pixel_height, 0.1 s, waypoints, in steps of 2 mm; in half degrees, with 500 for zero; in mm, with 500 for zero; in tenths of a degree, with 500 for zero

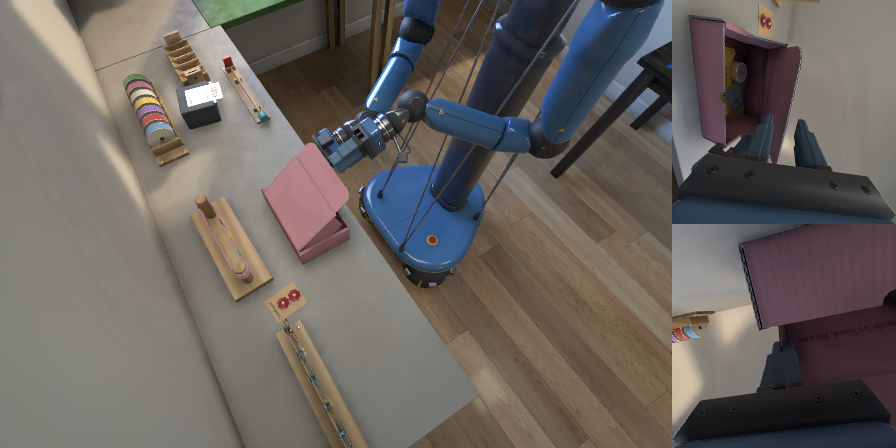R -122 782 570, -85 18 -49, 50 -2 -87, 2. L -12 693 512, -81 34 -48, -29 -94 -18, 32. Base. Camera 1672, -2 89 45, 100 2 0

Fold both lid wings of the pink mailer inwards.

R298165445500500499517 L332169480499500500500 B500499500
